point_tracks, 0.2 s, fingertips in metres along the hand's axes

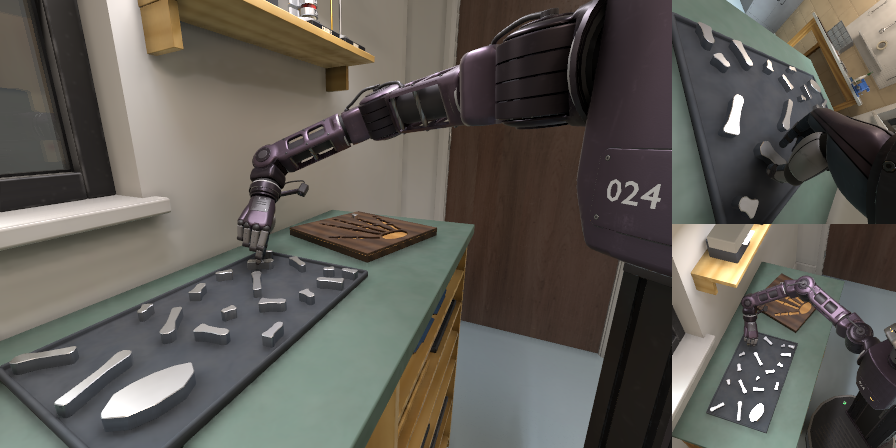R -152 63 644, -15 96 25, 3 26 -97, 15, tips 13 19 105, 13 59 106, 5 36 62, -8 34 55, -18 33 50. Base. Camera 260, -2 -96 -26
0: (265.4, 196.2, 0.614)
1: (261.3, 251.2, 0.661)
2: (257.8, 257.3, 0.627)
3 thumb: (0.013, 0.019, 0.105)
4 index: (0.013, 0.059, 0.106)
5 middle: (0.005, 0.036, 0.062)
6 ring: (-0.008, 0.034, 0.055)
7 little: (-0.018, 0.033, 0.050)
base: (0.000, 0.000, 0.000)

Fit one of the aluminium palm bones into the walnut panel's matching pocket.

0: (265.4, 201.0, 0.616)
1: (261.3, 255.9, 0.661)
2: (258.4, 261.2, 0.632)
3 thumb: (0.013, 0.024, 0.105)
4 index: (0.013, 0.053, 0.106)
5 middle: (0.005, 0.037, 0.062)
